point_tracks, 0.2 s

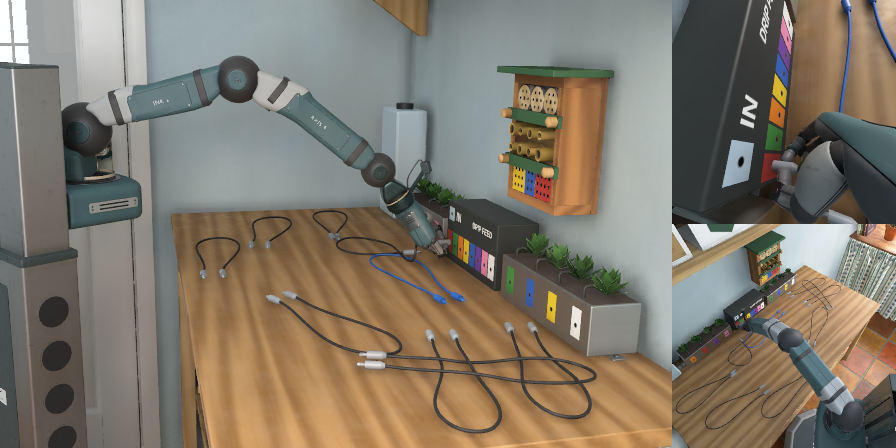R 249 43 1814, 64 35 68, 12 84 -54, 0, tips 15 39 105, 18 60 110, 7 45 62. Base. Camera 479, 2 -97 -22
0: (414.2, 223.5, 1.732)
1: (443.7, 238.3, 1.820)
2: (445.3, 245.8, 1.809)
3: (0.015, 0.039, 0.105)
4: (0.018, 0.060, 0.110)
5: (0.007, 0.045, 0.062)
base: (0.000, 0.000, 0.000)

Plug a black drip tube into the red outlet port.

0: (416.6, 221.5, 1.735)
1: (446.1, 235.8, 1.822)
2: (447.9, 243.3, 1.811)
3: (0.022, 0.063, 0.087)
4: (0.025, 0.031, 0.088)
5: (0.007, 0.045, 0.063)
base: (0.000, 0.000, 0.001)
